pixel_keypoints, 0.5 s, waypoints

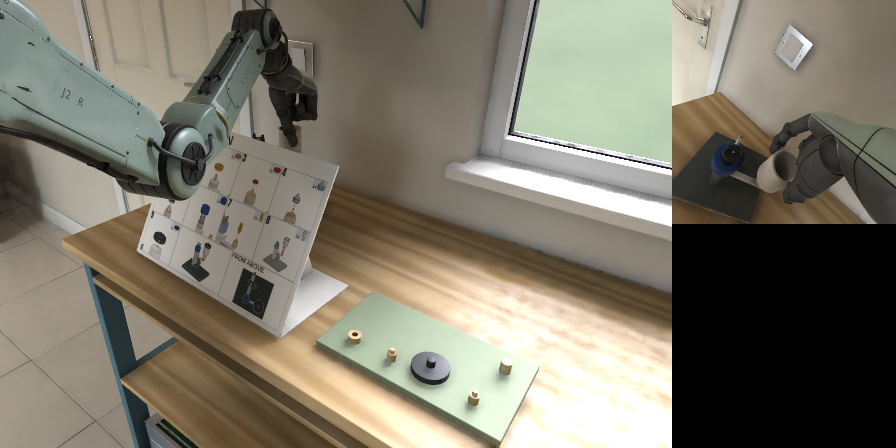R -101 -201 1074, -1 86 51, 48 -44 76, 18, tips -6 30 148, 44 80 149, 8 54 84, -13 50 75. Camera 565, 2 -87 -49

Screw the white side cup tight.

R452281500450366503457360498t512504501i491496499m500500499r500500500
